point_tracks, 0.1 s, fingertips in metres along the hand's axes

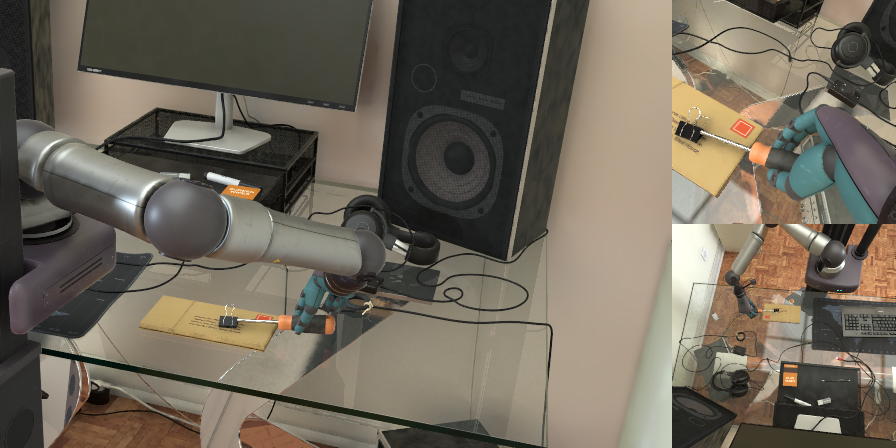R -58 165 1551, -44 82 38, 7 -39 92, 22, tips 16 26 124, 24 62 125, 7 64 125, -10 43 56, -22 42 51. Camera 796, 9 -92 -39
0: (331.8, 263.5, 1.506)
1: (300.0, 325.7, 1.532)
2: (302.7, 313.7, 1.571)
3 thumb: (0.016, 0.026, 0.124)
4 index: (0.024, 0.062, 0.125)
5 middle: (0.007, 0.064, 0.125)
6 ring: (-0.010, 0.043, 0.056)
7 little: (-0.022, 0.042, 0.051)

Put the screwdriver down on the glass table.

0: (333.1, 267.7, 1.504)
1: (302.2, 327.9, 1.537)
2: (303.9, 320.0, 1.562)
3 thumb: (0.018, 0.054, 0.115)
4 index: (0.022, 0.048, 0.121)
5 middle: (0.006, 0.050, 0.119)
6 ring: (-0.011, 0.043, 0.056)
7 little: (-0.021, 0.041, 0.051)
